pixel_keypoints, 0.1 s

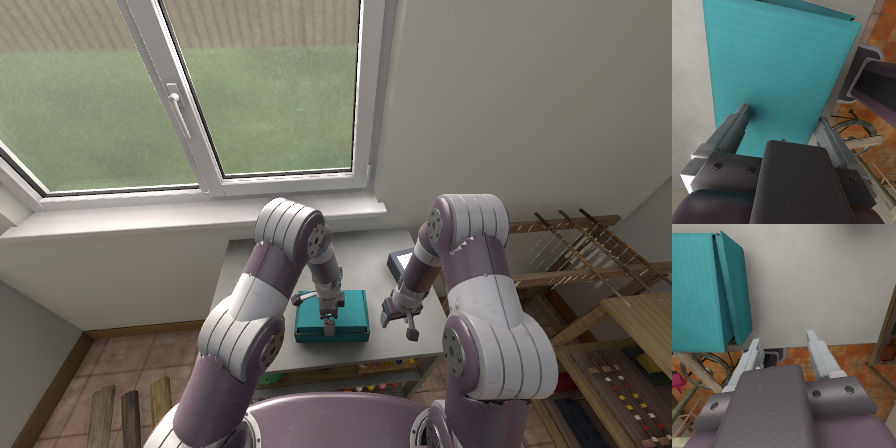R 179 291 765, -3 67 75, 98 -14 16, 62. L -22 287 790, 0 71 70, 5 70 -71, 94. Base. Camera 853, 0 -72 -69

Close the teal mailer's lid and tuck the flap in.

R572618508555637530577618526 L491608511493665509492614509 B500500500
